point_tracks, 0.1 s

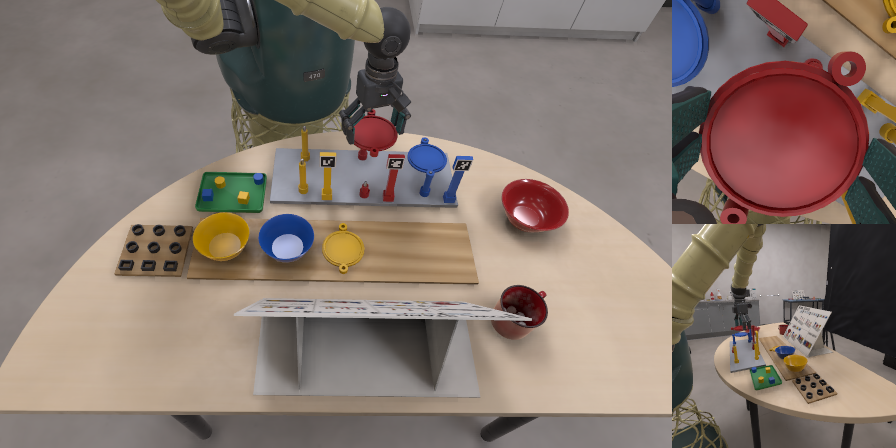R 83 -209 963, -4 59 81, -95 23 -21, 105. Camera 827, 4 -58 -81
0: (378.2, 84.6, 0.866)
1: (397.6, 125.0, 0.976)
2: (345.5, 135.2, 0.949)

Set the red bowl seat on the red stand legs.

0: (372.5, 101.2, 0.908)
1: (390.0, 138.4, 1.017)
2: (343.5, 147.8, 0.993)
